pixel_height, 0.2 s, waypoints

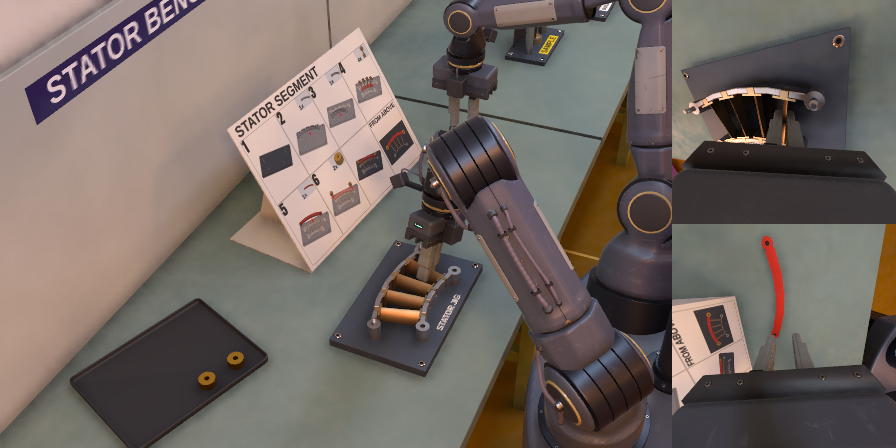R 188 888 1366, 0 100 0, 85 0 -52, 24. L 94 1003 1073, -21 95 -23, 64 31 71, 5. Base. Camera 1039, -4 64 77, 100 6 0

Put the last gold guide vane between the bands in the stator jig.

R462121150 L425272035500500500519 B500500500
